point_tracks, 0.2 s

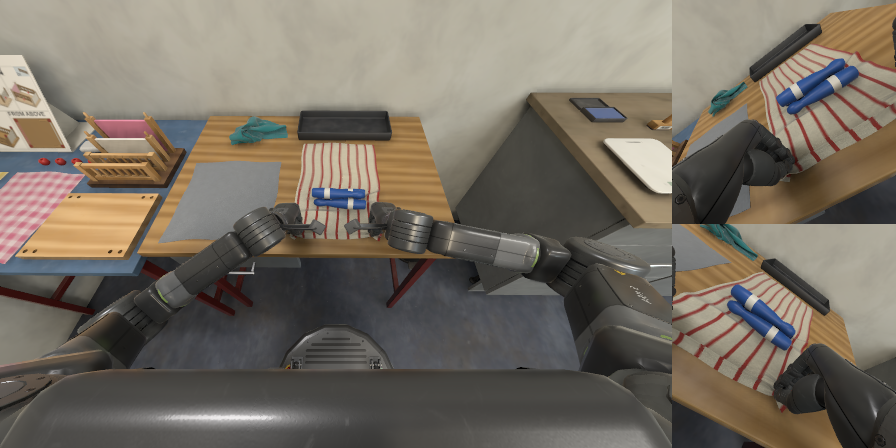R 102 18 627, -9 50 86, 0 -87 50, 0, tips 15 39 125, 21 49 125, 4 48 125, -12 46 121, -27 49 109. L -107 19 628, 8 50 86, 0 87 -50, 0, tips 15 -45 124, 22 -51 126, 4 -46 125, -13 -47 122, -27 -49 109. Base. Head 0 54. Camera 1358, 0 -54 -84
0: (383.3, 205.1, 0.523)
1: (371.8, 232.5, 0.622)
2: (371.3, 226.2, 0.632)
3: (0.015, 0.039, 0.125)
4: (0.021, 0.049, 0.125)
5: (0.004, 0.048, 0.125)
6: (-0.012, 0.046, 0.121)
7: (-0.027, 0.049, 0.109)
10: (284.9, 205.8, 0.524)
11: (296.5, 233.0, 0.623)
12: (297.1, 226.7, 0.633)
13: (0.015, -0.045, 0.124)
14: (0.022, -0.051, 0.126)
15: (0.004, -0.046, 0.125)
16: (-0.013, -0.047, 0.122)
17: (-0.027, -0.049, 0.109)
base: (0.000, 0.000, 0.000)
head: (0.000, 0.949)

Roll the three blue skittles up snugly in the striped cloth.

0: (383.9, 202.8, 0.517)
1: (372.3, 230.8, 0.615)
2: (371.7, 224.5, 0.625)
3: (0.017, 0.056, 0.118)
4: (0.021, 0.041, 0.122)
5: (0.005, 0.043, 0.123)
10: (284.3, 203.1, 0.518)
11: (296.2, 231.1, 0.616)
12: (296.8, 224.6, 0.627)
13: (0.016, -0.057, 0.119)
14: (0.020, -0.042, 0.122)
15: (0.005, -0.043, 0.123)
